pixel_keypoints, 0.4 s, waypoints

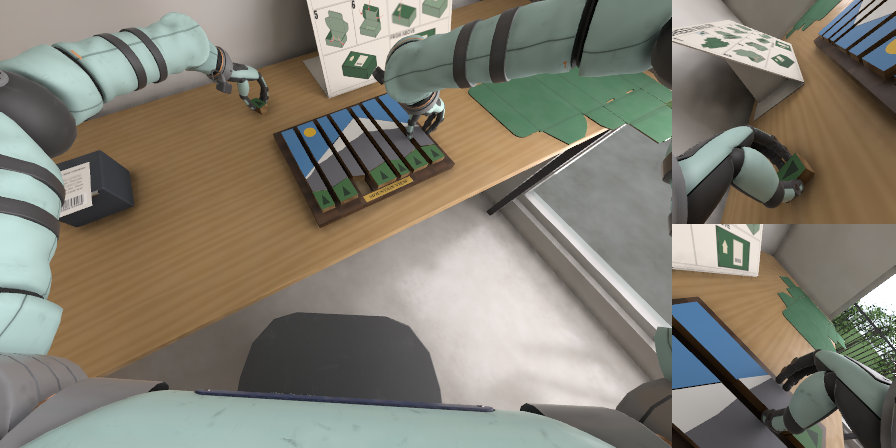R 198 -221 537, 0 40 92, 90 -40 17, 34, tips 12 16 105, 20 63 105, 5 63 105. L -212 -327 606, 1 40 92, -62 72 -31, 21, tips 13 -23 104, 19 -57 105, 5 -56 105. Base. Camera 1239, -1 -41 -91

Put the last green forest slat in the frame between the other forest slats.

R602288500570368499591355501t500496500i500501500m500501500 L403243493417321498425312490t501487496i499507498m500507498 B500500500
